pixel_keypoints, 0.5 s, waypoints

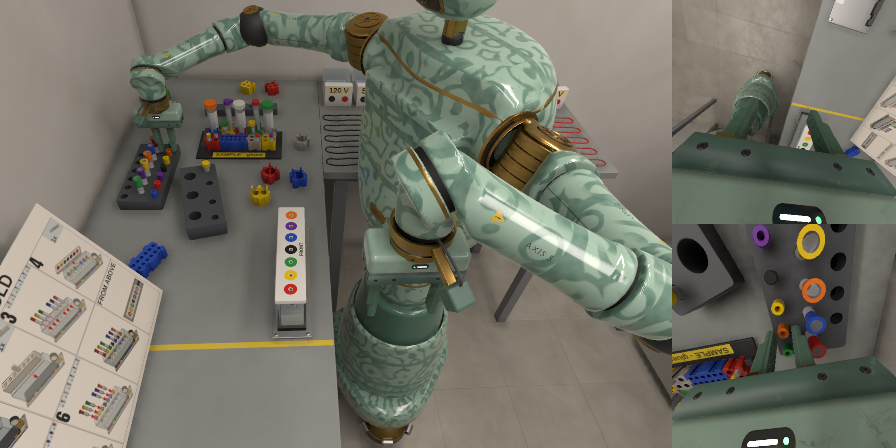R -460 -212 1215, -4 70 71, -100 3 -9, 22. L 84 103 572, -4 69 72, -100 2 -8, 68. Base. Camera 805, 5 -70 -72

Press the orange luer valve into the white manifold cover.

R322331508341388507325388507 L580527498530619500597615500 B500500500
